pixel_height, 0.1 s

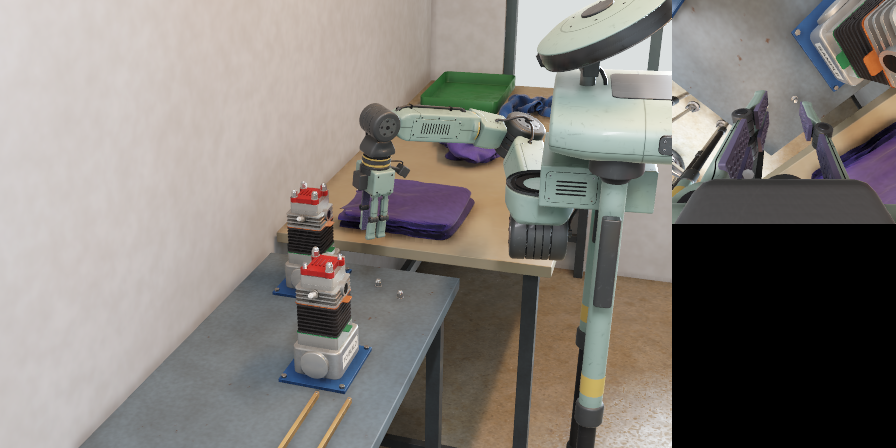R 53 810 1824, -10 99 4, -47 -8 88, 36. Base. Camera 992, -1 40 92, 100 3 0

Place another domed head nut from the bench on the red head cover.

R373237137501471495500 B500500500
